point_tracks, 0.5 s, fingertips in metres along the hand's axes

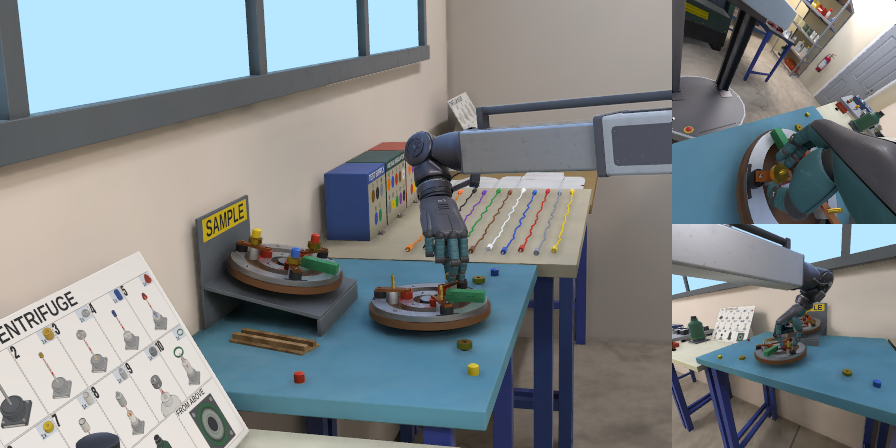R 208 86 1686, 3 98 21, 15 21 -97, 30, tips 15 25 122, 23 70 123, 6 70 123, -9 32 78, -18 32 71. Base. Camera 1369, -4 -98 -21
0: (451.4, 205.4, 1.660)
1: (448.0, 267.9, 1.710)
2: (455.7, 275.0, 1.661)
3 thumb: (0.015, 0.025, 0.122)
4 index: (0.023, 0.070, 0.123)
5 middle: (0.006, 0.070, 0.123)
6 ring: (-0.009, 0.032, 0.078)
7 little: (-0.018, 0.032, 0.071)
base: (0.000, 0.000, 0.000)

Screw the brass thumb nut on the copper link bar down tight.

0: (450.4, 205.2, 1.661)
1: (447.8, 268.4, 1.706)
2: (455.8, 274.2, 1.664)
3 thumb: (0.015, 0.030, 0.122)
4 index: (0.023, 0.068, 0.123)
5 middle: (0.006, 0.064, 0.122)
